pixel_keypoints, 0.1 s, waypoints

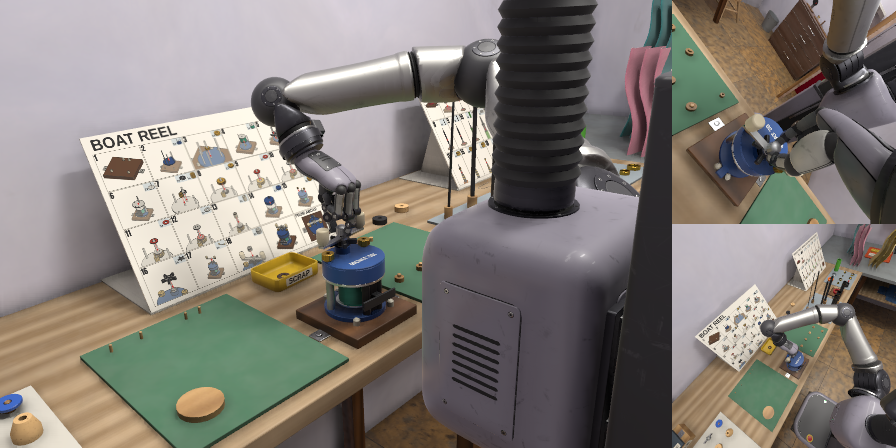R 7 4 832, 5 94 35, 79 18 -59, 3, tips 12 27 104, 13 50 106, 6 37 55, -8 34 49. Base. Camera 429, -5 -94 -35

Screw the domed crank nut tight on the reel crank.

R499381500501499503504506498t503512497i502488496m500501498r500501498 B500500500
